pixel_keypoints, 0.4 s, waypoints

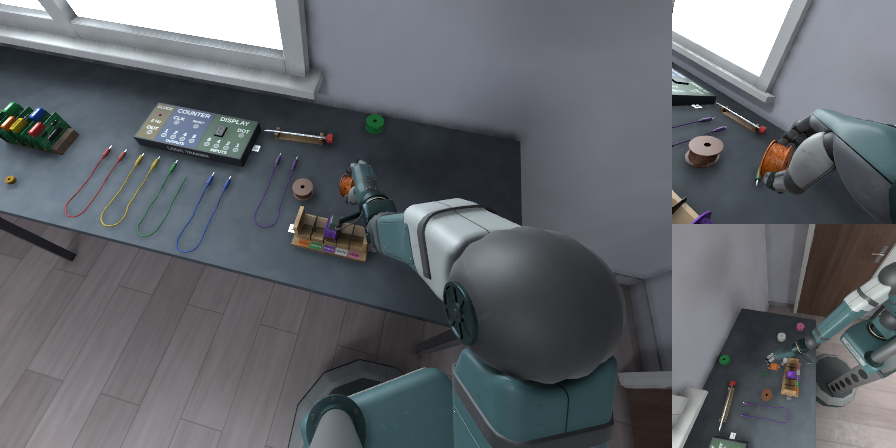R 34 -94 761, -27 2 96, 11 -99 5, 41, tips 15 19 124, 21 75 125, 5 76 126. Base. Head 72 63. Camera 735, 0 -45 -89

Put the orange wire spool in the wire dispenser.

R502464452473488440477459446t500512498i500493499m500495499 B500500500 E500500
